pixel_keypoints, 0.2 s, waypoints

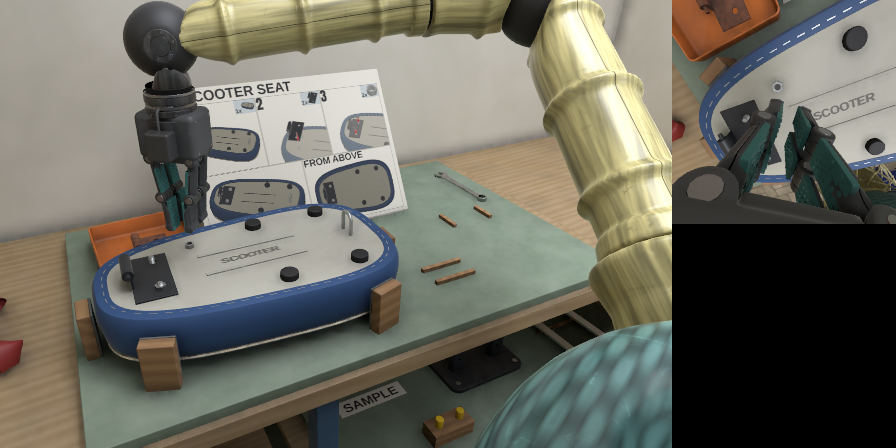R -210 -16 741, -1 88 47, 98 10 -18, 15. Camera 521, 0 -88 -47

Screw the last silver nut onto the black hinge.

R342354512341478503366475521
